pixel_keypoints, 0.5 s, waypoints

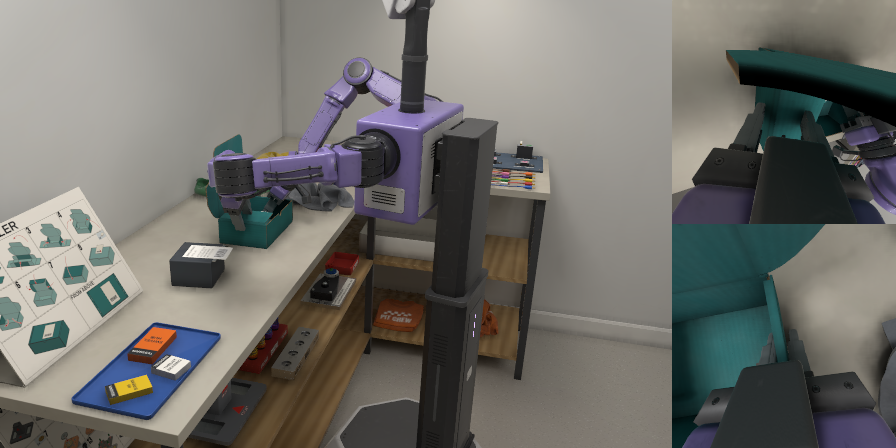R -223 -40 2109, -51 70 50, 29 -41 86, 16. L -271 -16 1892, 11 66 75, 24 -75 62, 53. Base. Camera 768, 1 -93 -37

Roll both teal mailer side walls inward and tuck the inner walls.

R447444502428485504431481500 L412448521410493508401507505 B500500500
